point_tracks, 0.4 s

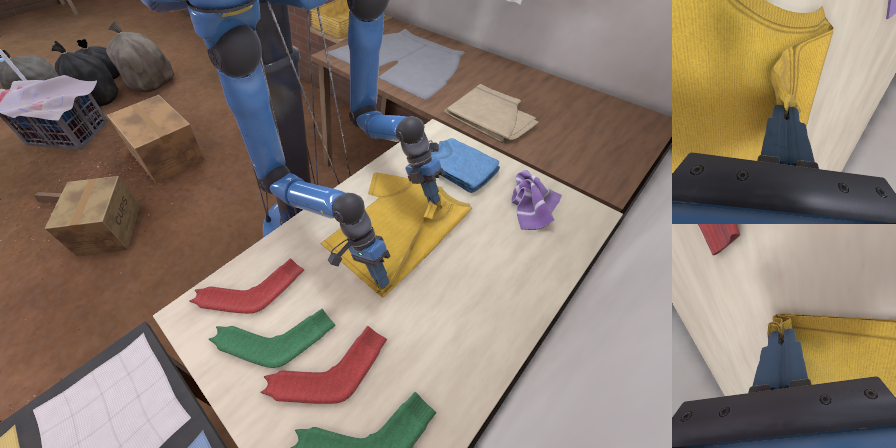R 120 148 878, 40 83 39, -57 -11 82, 4. L 297 -76 1019, 41 83 39, 56 11 -82, 3. Base. Camera 1566, -2 -62 -78
0: (363.9, 242.8, 0.831)
1: (383.9, 280.8, 0.868)
2: (377.7, 278.5, 0.888)
10: (420.6, 162.6, 0.973)
11: (435.8, 198.2, 1.010)
12: (429.7, 197.8, 1.029)
base: (0.000, 0.000, 0.000)

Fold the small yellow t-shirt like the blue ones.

0: (359.7, 243.5, 0.849)
1: (382.0, 281.3, 0.877)
2: (376.4, 279.7, 0.896)
10: (412.9, 168.9, 1.012)
11: (430.2, 202.7, 1.040)
12: (425.1, 202.8, 1.059)
